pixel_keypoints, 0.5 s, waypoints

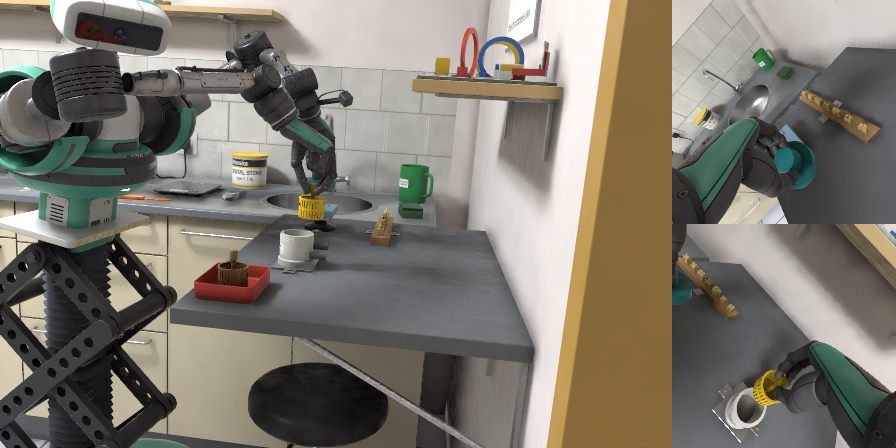R -46 -71 1219, -4 97 23, 99 0 15, 5, tips 15 37 124, 24 59 125, 6 56 125, -10 42 56, -22 41 51. L -35 -125 1462, -6 98 20, -38 17 -91, 32, tips 15 -24 124, 21 -71 125, 4 -71 125, -12 -65 122, -28 -67 109. Base. Camera 348, 6 -98 -21

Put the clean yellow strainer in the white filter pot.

R465367502458459502468459501t501509497i499494498m500496498r500500500l501499501 L487342500481420505487418495t502474492i499517495m501510497l500500500 B500500500
